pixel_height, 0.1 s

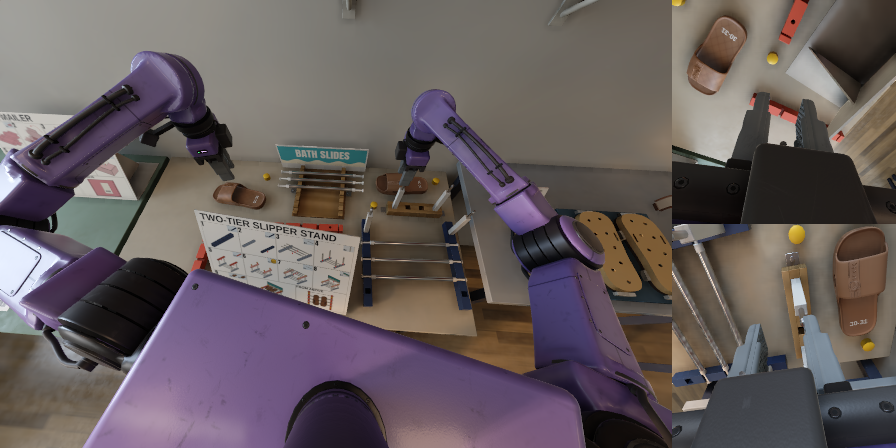R 199 519 421, -1 100 0, 6 0 100, 34. L -266 426 364, 0 100 0, 22 0 -98, 26. Base. Head 17 63. Camera 749, 0 89 45, 100 0 0

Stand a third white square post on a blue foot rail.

R406177201501500499500 L226169322500500500500 E499500
